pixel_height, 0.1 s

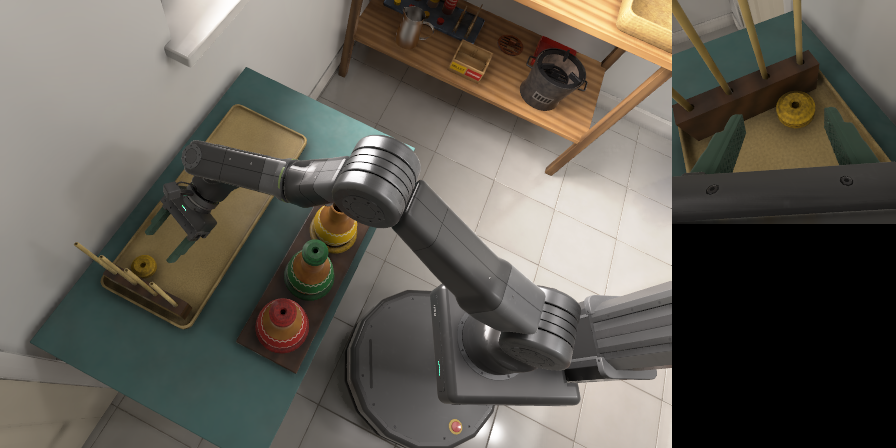R -260 887 311, -61 58 -54, -66 1 75, 70. Base. Camera 991, 12 91 39, 99 -13 0

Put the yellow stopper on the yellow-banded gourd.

R154245087500497501500 B500500500
